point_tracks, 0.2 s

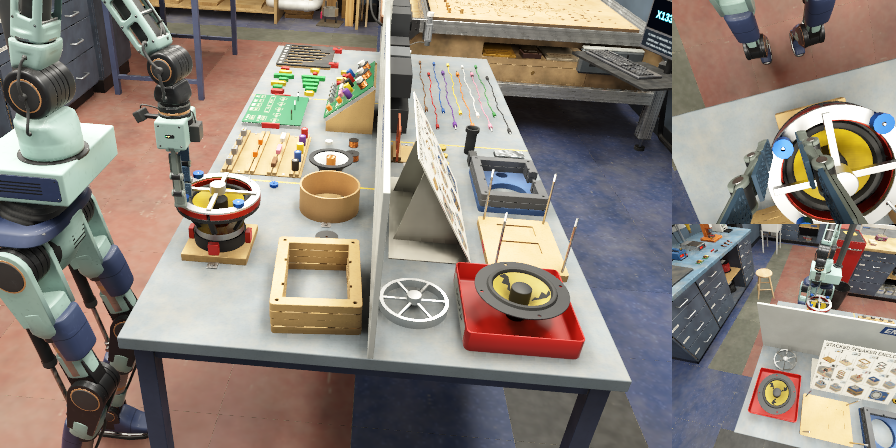R -331 -68 1340, -4 85 53, 6 -52 85, 33. Base. Camera 831, 4 -85 -53
0: (176.9, 140.8, 1.277)
1: (178.7, 197.8, 1.317)
2: (185.4, 186.0, 1.363)
base: (0.000, 0.000, 0.000)

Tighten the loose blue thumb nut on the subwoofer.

0: (177.7, 140.4, 1.276)
1: (185.6, 197.1, 1.319)
2: (180.3, 185.8, 1.360)
